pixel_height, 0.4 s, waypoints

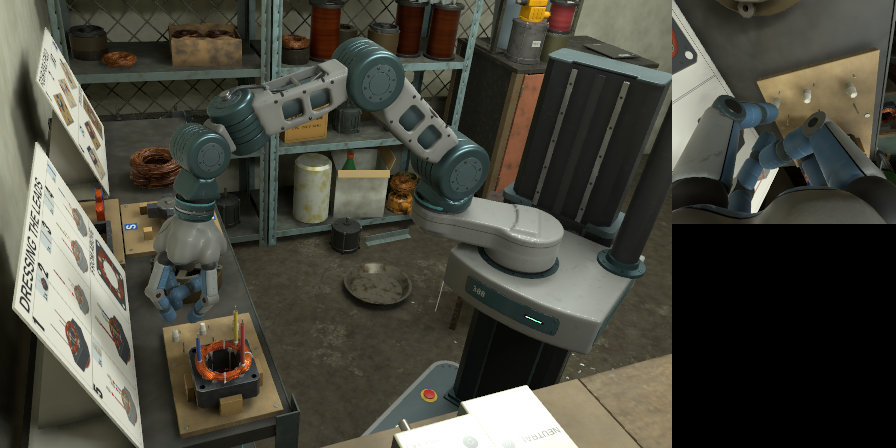R -196 627 718, -10 97 -21, 75 -7 -66, 25, tips 0 -22 158, -19 0 123, 0 22 157, -27 0 158. Base. Camera 704, 4 53 85, 100 -8 0

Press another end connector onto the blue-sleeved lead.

R193301083515551487501t500500500i500500499m500500500r500500501 B500500500
